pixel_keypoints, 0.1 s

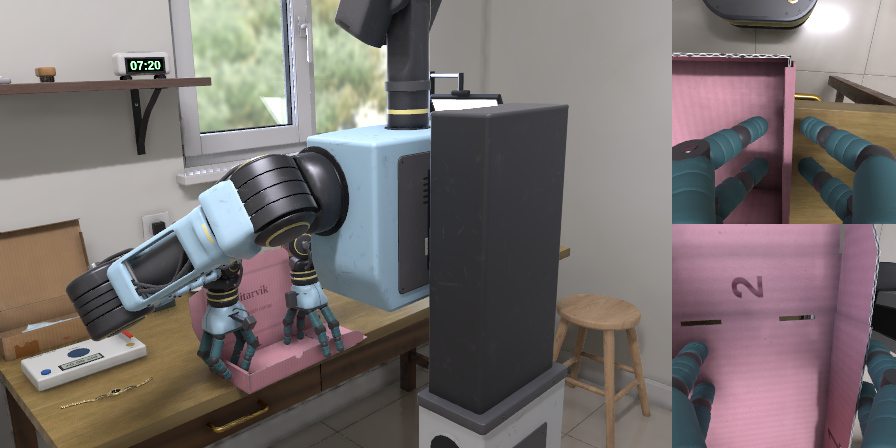R -50 254 1298, 11 98 15, 67 4 -74, 112, tips 19 -65 131, 19 66 131, -19 66 131, -19 -66 131. L -206 276 1176, 5 97 26, -71 22 -67, 23, tips 19 20 131, 19 -20 131, -19 -20 131, -19 20 131. Base. Camera 584, -3 -97 -25

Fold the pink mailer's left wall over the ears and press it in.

R468600504460674498495686504t500507503i500499500m500500501r500503501 L386609495385701498400690494t500495500i500505500m500504500r500495500 B500500500
